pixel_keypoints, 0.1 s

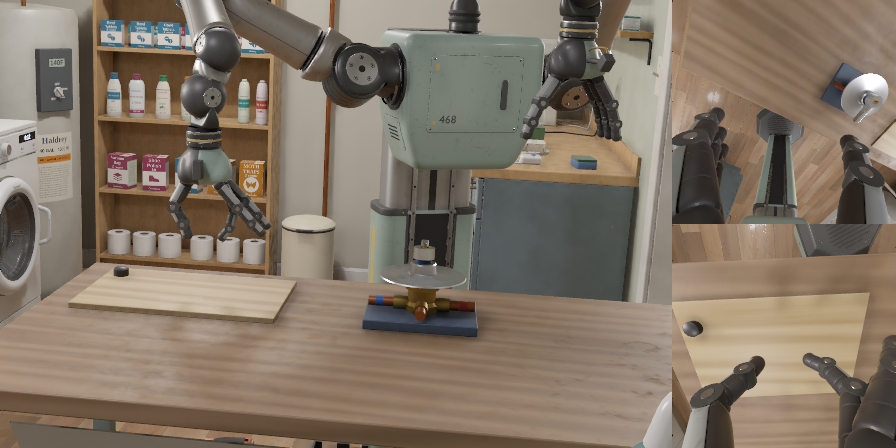R -225 12 1721, -2 97 23, 100 4 -9, 43, tips 0 -31 145, 23 103 129, 0 29 147, -23 101 131. L 383 -154 1639, -4 97 23, -96 2 -27, 126, tips 0 76 145, 23 -74 147, 0 -74 147, -23 -74 147. Base. Camera 1393, 4 -97 -22

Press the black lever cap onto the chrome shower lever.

R334410510315510510354513509t500500500i500501499m500501500r500502498 L736248500
